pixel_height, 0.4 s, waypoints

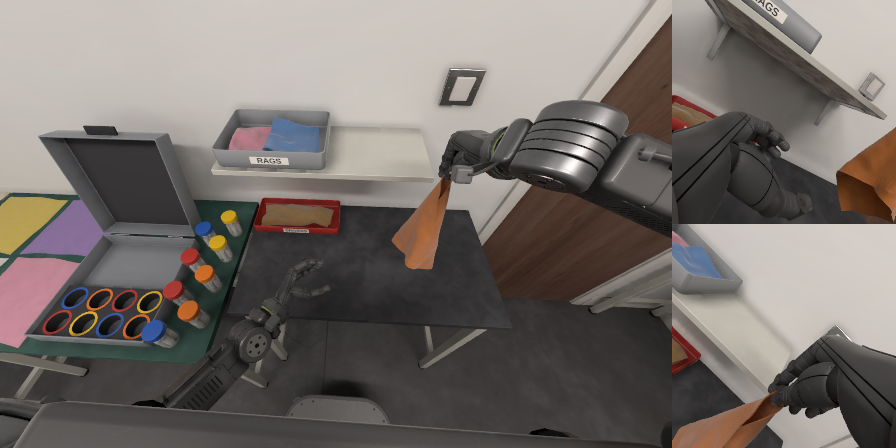R 198 288 347, -2 97 26, -7 -26 96, 0, tips 11 37 105, 19 43 106, 1 41 107, -10 38 102, -23 40 92. L -34 539 277, 94 17 30, 28 17 -95, 49, tips 13 -8 105, 18 -70 105, 3 -70 105, -11 -71 102, -23 -73 92. Base. Camera 710, 0 78 63, 100 0 0

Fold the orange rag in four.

R446173422500527500500t504526488i497484493m502491496r500500500l500500500 L321275171500500500499t500500500i500501500m500500500r500500500l500501500 B500500500
